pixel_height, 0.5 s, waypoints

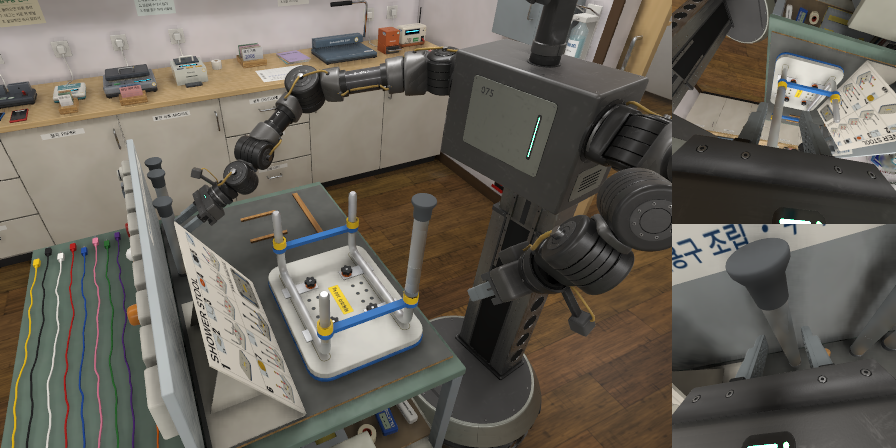R -418 705 908, -79 50 -36, -41 0 91, 48. L 247 517 497, -24 82 52, -91 0 -41, 45. Base. Camera 876, 0 61 79, 100 1 0

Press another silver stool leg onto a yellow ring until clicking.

R168229171 L488288359 B500500500
